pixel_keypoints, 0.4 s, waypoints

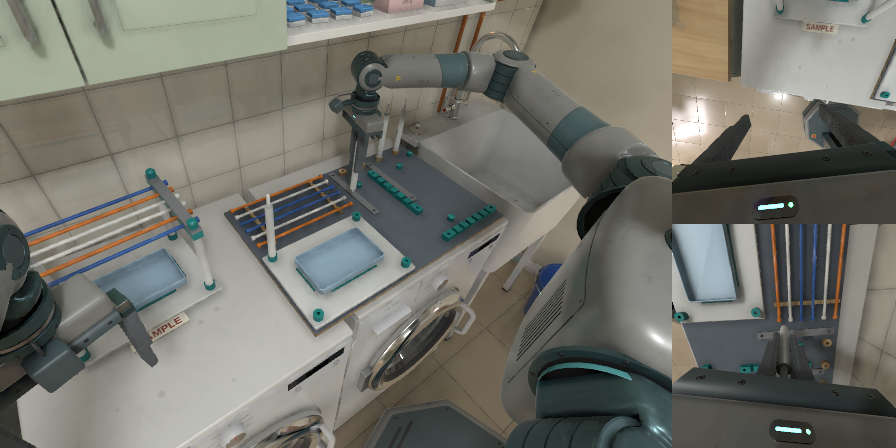R 55 -162 1007, -7 71 70, -42 -66 62, 17. L -285 209 433, -7 71 70, 57 -54 61, 128. Base. Camera 736, 7 -71 -70

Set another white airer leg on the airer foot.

R518382402519446418508441402 L211691501315691501192847501 B500500500
